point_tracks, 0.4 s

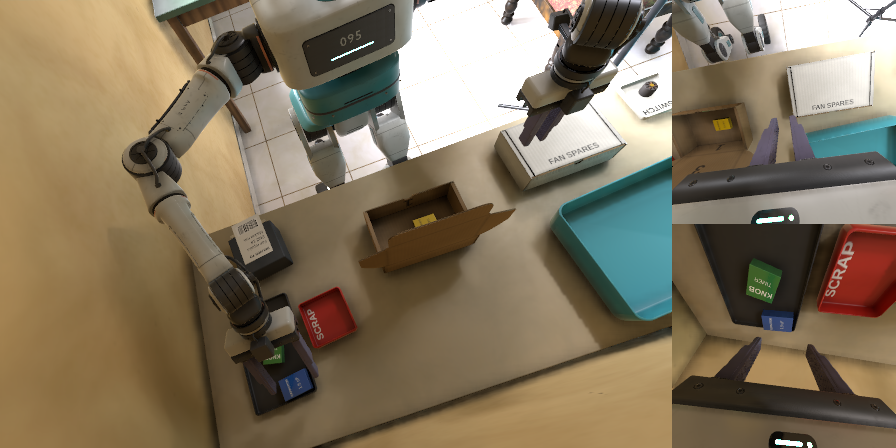R -90 320 716, 34 80 49, 93 -38 -2, 83. L 396 -177 692, 16 35 92, 94 -33 -4, 22. Base. Camera 846, -17 -35 -92
0: (266.4, 340.6, 0.657)
1: (268.9, 386.3, 0.718)
2: (314.8, 367.9, 0.715)
10: (558.5, 92.9, 0.581)
11: (542.7, 131.1, 0.691)
12: (522.5, 138.1, 0.693)
base: (0.000, 0.000, 0.000)

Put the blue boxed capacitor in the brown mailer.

0: (261.6, 351.9, 0.669)
1: (264.3, 396.4, 0.728)
2: (309.6, 378.4, 0.726)
10: (558.5, 92.9, 0.581)
11: (542.6, 131.1, 0.691)
12: (522.5, 138.1, 0.693)
